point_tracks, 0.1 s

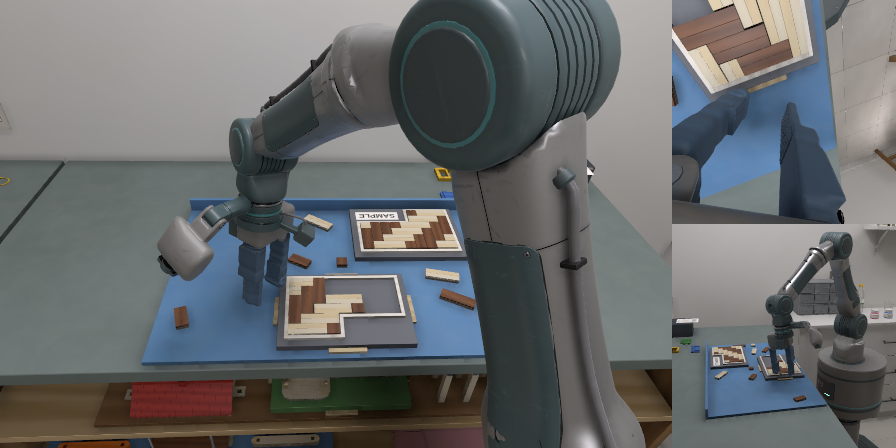R -130 112 723, -13 87 47, -51 35 -78, 43. Base. Camera 597, 4 -79 -61
0: (257.6, 227.9, 0.666)
1: (266.1, 284.2, 0.748)
2: (240.0, 302.8, 0.698)
base: (0.000, 0.000, 0.000)

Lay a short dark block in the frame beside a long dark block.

0: (229.2, 229.4, 0.662)
1: (239.0, 286.0, 0.744)
2: (220.6, 308.4, 0.688)
